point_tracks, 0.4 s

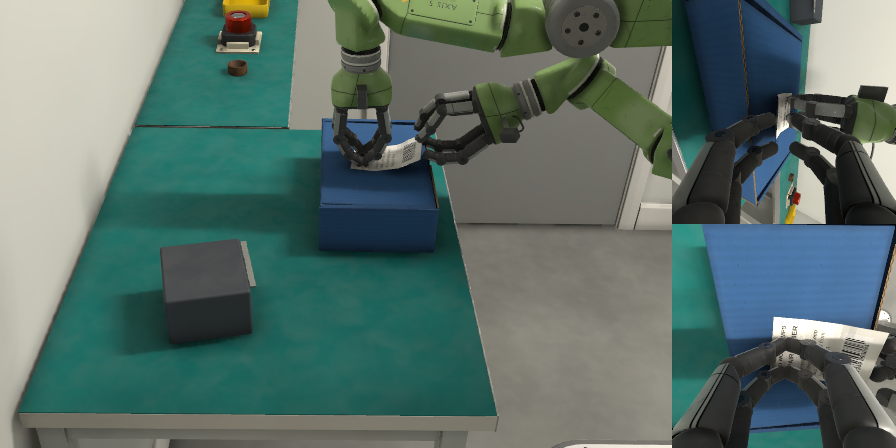R 42 -114 1308, 3 82 57, 100 -2 -2, 0, tips 18 -3 145, 18 6 145, -18 5 146, -18 -4 145. L 143 -135 1294, -91 34 24, -42 -74 -52, 16, tips 19 15 147, 18 -17 147, -18 -14 145, -18 15 146. Base. Camera 749, 2 -82 -57
0: (360.3, 82.8, 1.240)
1: (354.9, 151.9, 1.309)
2: (367.4, 151.6, 1.308)
3: (0.018, -0.003, 0.145)
4: (0.018, 0.006, 0.145)
5: (-0.018, 0.005, 0.146)
6: (-0.018, -0.004, 0.145)
10: (498.5, 109.3, 1.265)
11: (421.7, 128.4, 1.285)
12: (429.8, 146.5, 1.304)
13: (0.019, 0.015, 0.147)
14: (0.018, -0.017, 0.147)
15: (-0.018, -0.014, 0.145)
16: (-0.018, 0.015, 0.146)
base: (0.000, 0.000, 0.000)

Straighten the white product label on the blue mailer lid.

0: (360.4, 85.2, 1.242)
1: (355.3, 154.0, 1.311)
2: (367.8, 153.6, 1.311)
3: (0.018, 0.021, 0.129)
4: (0.018, -0.030, 0.120)
5: (-0.018, -0.033, 0.118)
6: (-0.018, 0.033, 0.118)
10: (498.0, 109.7, 1.266)
11: (421.5, 129.4, 1.286)
12: (429.1, 146.4, 1.304)
14: (0.018, -0.015, 0.147)
15: (-0.018, -0.015, 0.147)
16: (-0.018, 0.014, 0.146)
